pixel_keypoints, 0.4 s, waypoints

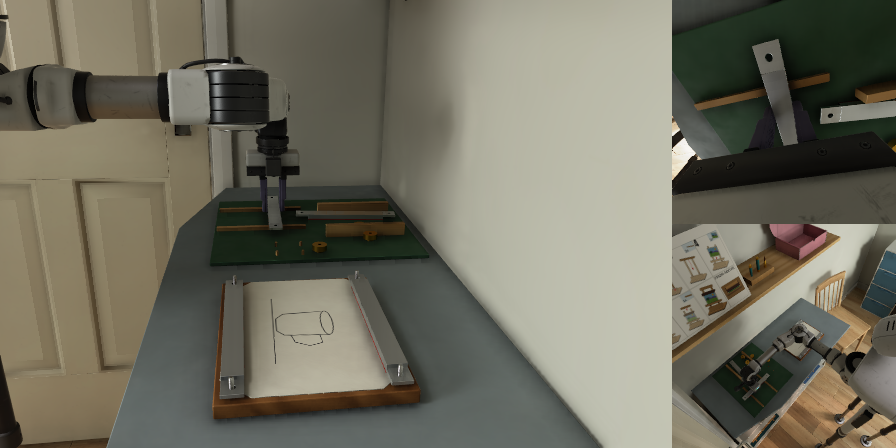R -137 -40 1209, -2 94 33, 99 -3 15, 25. Base. Camera 402, 2 -94 -34

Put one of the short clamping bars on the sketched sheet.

R437371484430453486445453484 B500500500
